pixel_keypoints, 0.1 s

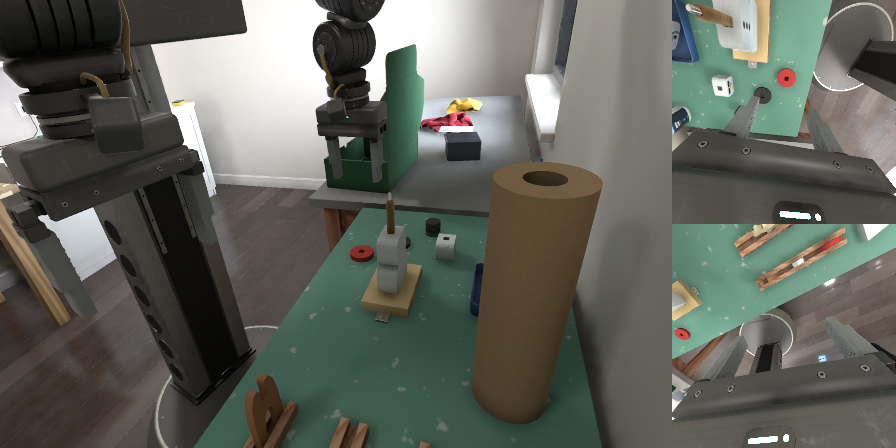R -167 34 333, 10 87 48, -57 44 -69, 110. L 38 -92 663, 12 86 50, -88 -14 46, 67. Base. Camera 422, -10 -87 -48

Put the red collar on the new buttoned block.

R261358499 L515368555500458541543463554 B500500500
